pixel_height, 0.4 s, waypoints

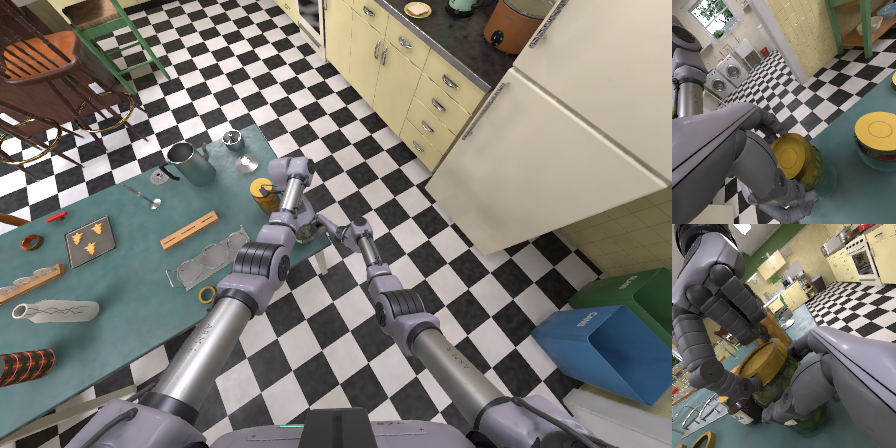R -125 809 291, -92 30 -24, -25 1 97, 69, tips 15 6 126, 24 91 128, 5 90 125, -12 41 57, -27 38 53. L -128 759 291, -1 100 0, -42 0 91, 65, tips 14 -6 124, 24 -87 125, 5 -86 125, -12 -43 56, -28 -40 51. Base. Camera 888, 0 93 37, 100 0 0

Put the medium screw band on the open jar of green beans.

R302230079500500500485t503542493i499486500m500475495r500501499l500501499 L300225129500500500502t500501500i500499500m500499500r500500500l500500500 B500500500
